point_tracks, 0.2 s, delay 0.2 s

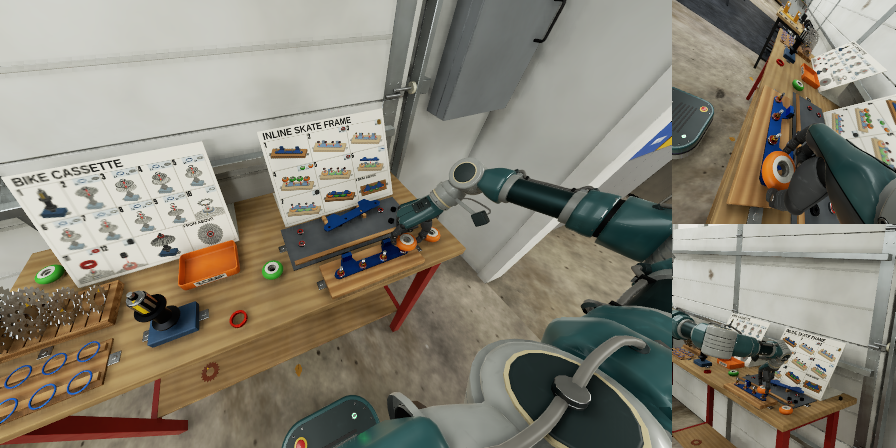R 196 45 625, 1 67 75, -99 8 -6, 35, tips 15 12 124, 15 80 125, 6 45 63, -10 43 56, -22 41 51. Base. Head -23 48. Camera 567, 0 -67 -74
0: (416.8, 208.5, 0.535)
1: (415.0, 238.4, 0.626)
2: (395.8, 240.1, 0.623)
3: (0.015, 0.012, 0.124)
4: (0.015, 0.080, 0.125)
5: (0.006, 0.045, 0.063)
6: (-0.010, 0.043, 0.056)
7: (-0.022, 0.041, 0.051)
base: (0.000, 0.000, 0.000)
head: (-0.396, 0.835)

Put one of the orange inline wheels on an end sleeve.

0: (414.3, 214.8, 0.550)
1: (410.3, 243.3, 0.641)
2: (396.7, 244.5, 0.639)
3: (0.015, 0.027, 0.122)
4: (0.016, 0.064, 0.123)
5: (0.006, 0.045, 0.062)
6: (-0.010, 0.044, 0.055)
7: (-0.021, 0.041, 0.051)
head: (-0.394, 0.835)
